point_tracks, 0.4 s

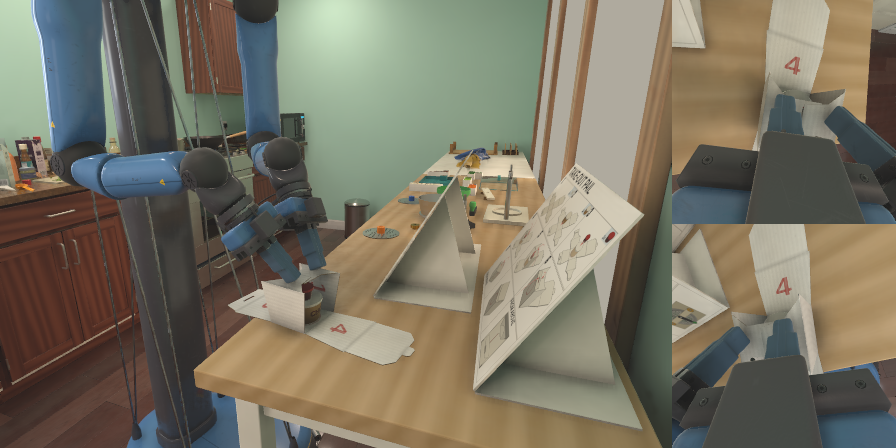R -79 87 700, 60 77 19, -51 56 -65, 0. L -36 72 760, 31 93 -20, -54 0 -84, 0. Base. Camera 376, -2 -96 -27
0: (244.4, 219.2, 0.677)
1: (292.6, 269.3, 0.707)
2: (285.8, 276.8, 0.694)
10: (296.7, 202.6, 0.784)
11: (312.5, 261.7, 0.751)
12: (318.7, 260.8, 0.768)
base: (0.000, 0.000, 0.000)

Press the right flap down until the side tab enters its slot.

0: (244.4, 218.2, 0.676)
1: (292.6, 268.4, 0.706)
2: (285.7, 275.9, 0.693)
10: (296.8, 202.8, 0.784)
11: (311.9, 261.9, 0.749)
12: (319.4, 260.9, 0.770)
